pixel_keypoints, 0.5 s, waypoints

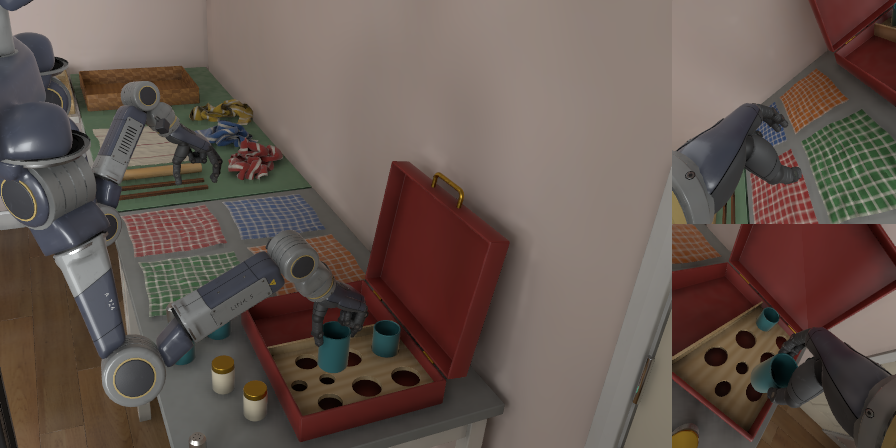R 1 204 1269, -6 89 46, 81 -22 54, 51, tips 15 10 124, 24 76 125, 6 77 125, -10 42 56, -22 42 51. L -337 -111 1642, -5 88 47, -92 14 -37, 69, tips 14 -5 124, 24 -88 126, 7 -89 125, -10 -40 66, -21 -39 60. Base. Camera 952, 5 -88 -47

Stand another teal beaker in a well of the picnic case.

R577575547559659551581646542t501513499i499493499m500494499r500500500l500500500 L358360500i500500500m500500500r500500500l500500500 B500500500
